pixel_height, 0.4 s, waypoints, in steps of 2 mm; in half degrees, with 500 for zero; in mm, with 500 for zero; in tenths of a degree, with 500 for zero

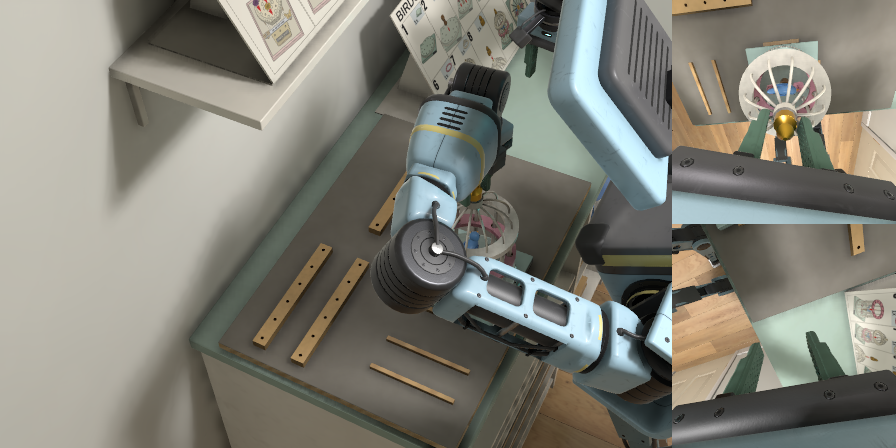R 292 1133 1257, 0 100 0, -81 0 59, 52. L 145 1142 1009, 0 100 -1, 74 0 67, 35. Base. Camera 2196, -5 77 64, 100 6 0

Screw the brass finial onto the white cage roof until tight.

R546074532 L473189527500398501500
